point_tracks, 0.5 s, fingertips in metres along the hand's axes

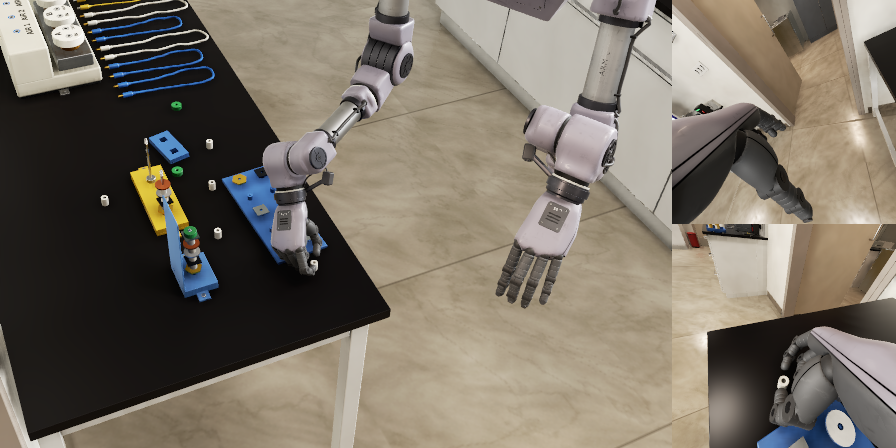R -43 81 1723, 39 68 62, -31 73 -61, 14, tips 16 26 108, 23 67 110, 5 43 74, -11 40 66, -27 38 60. L 296 73 1332, -5 71 70, 55 -57 62, 96, tips 15 12 123, 26 -105 124, 5 -106 125, -16 -106 122, -40 -102 103. Base. Camera 1285, 5 -71 -70
0: (289.1, 222.8, 1.649)
1: (316.5, 256.1, 1.734)
2: (311.1, 268.9, 1.713)
3 thumb: (0.016, 0.026, 0.108)
4 index: (0.023, 0.067, 0.110)
5 middle: (0.005, 0.043, 0.074)
6 ring: (-0.011, 0.040, 0.066)
7 little: (-0.027, 0.038, 0.060)
10: (538.7, 214.5, 1.248)
11: (536.4, 247.5, 1.367)
12: (506.3, 291.3, 1.296)
13 thumb: (0.015, 0.012, 0.123)
14 index: (0.026, -0.105, 0.124)
15 middle: (0.005, -0.106, 0.125)
16 ring: (-0.016, -0.106, 0.122)
17 little: (-0.040, -0.102, 0.103)
base: (0.000, 0.000, 0.000)

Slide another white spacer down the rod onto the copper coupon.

0: (289.0, 227.9, 1.658)
1: (315.1, 263.5, 1.739)
2: (312.0, 271.0, 1.727)
3 thumb: (0.016, 0.034, 0.108)
4 index: (0.022, 0.057, 0.110)
6 ring: (-0.011, 0.040, 0.067)
10: (538.8, 214.3, 1.247)
11: (536.4, 247.3, 1.367)
12: (506.4, 291.2, 1.296)
